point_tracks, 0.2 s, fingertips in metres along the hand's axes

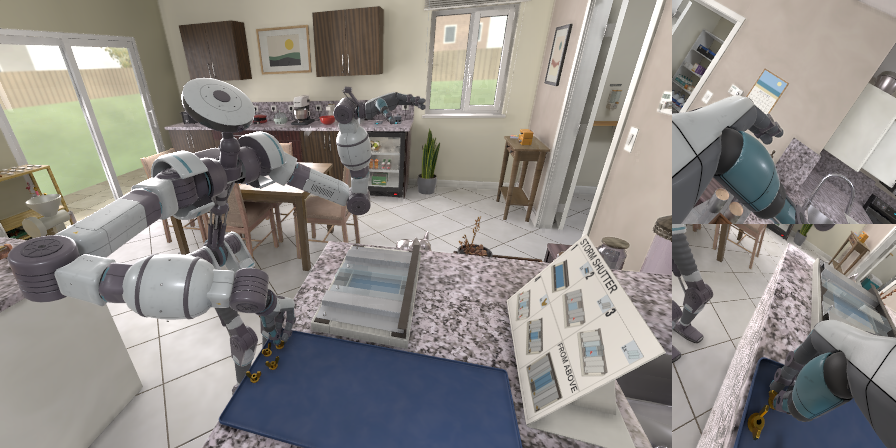R -162 321 941, 0 94 35, 48 -31 82, 0, tips 21 48 154, 34 65 156, 9 65 155. L 254 -406 1187, 57 54 -62, -80 53 -27, 119, tips 21 14 152, 30 -130 154, 6 -130 154. Base. Camera 731, -5 -90 -44
0: (275.8, 299.6, 0.898)
1: (276.0, 337.6, 0.933)
2: (280.4, 333.4, 0.949)
3 thumb: (0.021, 0.048, 0.154)
4 index: (0.034, 0.065, 0.156)
5 middle: (0.009, 0.065, 0.155)
10: (383.5, 99.9, 1.261)
11: (390.9, 119.0, 1.168)
12: (419.6, 101.8, 1.205)
13 thumb: (0.021, 0.014, 0.152)
14 index: (0.030, -0.130, 0.154)
15 middle: (0.006, -0.130, 0.154)
base: (0.000, 0.000, 0.000)

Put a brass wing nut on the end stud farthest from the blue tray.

0: (275.0, 292.9, 0.889)
1: (275.3, 331.5, 0.924)
2: (279.8, 327.4, 0.940)
3 thumb: (0.022, 0.053, 0.152)
4 index: (0.033, 0.060, 0.154)
5 middle: (0.009, 0.063, 0.154)
10: (383.5, 99.9, 1.261)
11: (390.8, 118.9, 1.168)
12: (419.6, 101.8, 1.205)
